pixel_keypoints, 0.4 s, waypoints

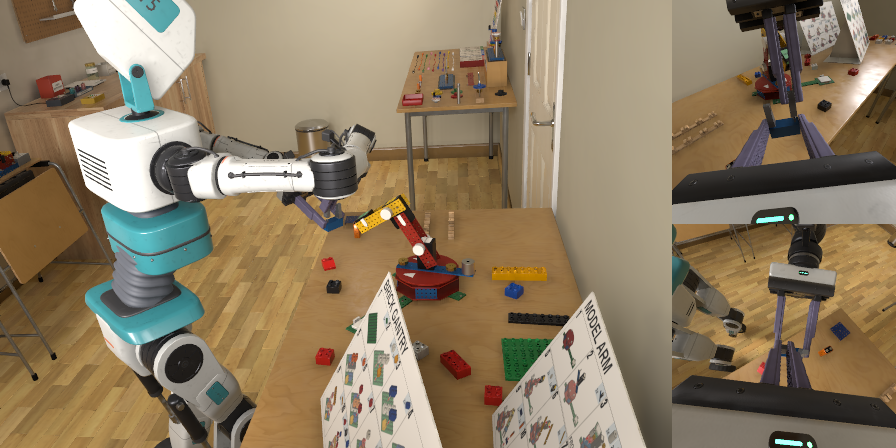R -23 -48 1648, -31 57 76, 76 -33 56, 10. L -13 -14 1689, 63 62 -46, -75 35 -56, 53. Base. Camera 1607, -10 -90 -42

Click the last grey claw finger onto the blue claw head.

R505431501487476502494472499 L468452500485497501503485499 B500500500
